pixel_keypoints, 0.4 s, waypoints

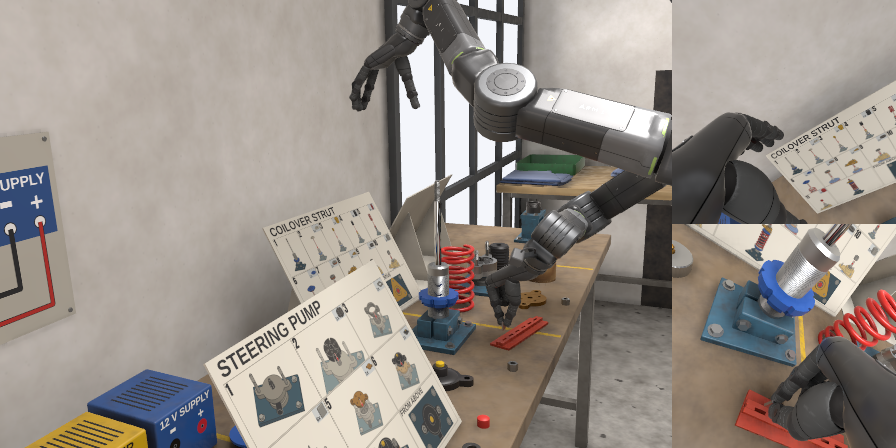R 346 196 1316, 5 97 23, -65 -15 74, 0, tips 15 38 125, 18 51 125, 6 44 68, -10 40 61, -21 39 55. L 106 -245 1294, 5 97 23, 88 7 -47, 96, tips 15 12 123, 21 -106 124, 4 -106 125, -13 -107 122, -28 -104 102. Base. Camera 567, -5 -97 -23

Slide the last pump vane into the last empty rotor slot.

R664527517668611518660607517t502513496i501492497m500500497r500501497l500500498 L549228500 B500500500
